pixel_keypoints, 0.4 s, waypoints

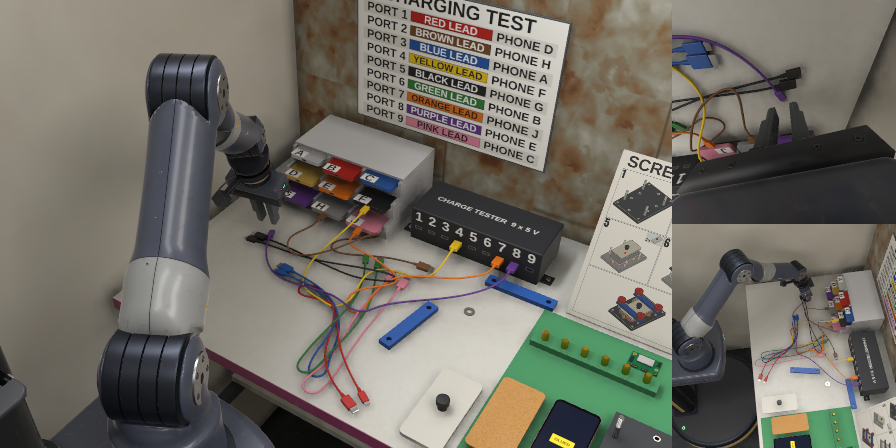R -134 -17 1520, 13 61 78, -91 -24 34, 19. Base. Camera 980, -2 -78 -62

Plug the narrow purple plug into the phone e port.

R430433531445501525427498520 B500500500
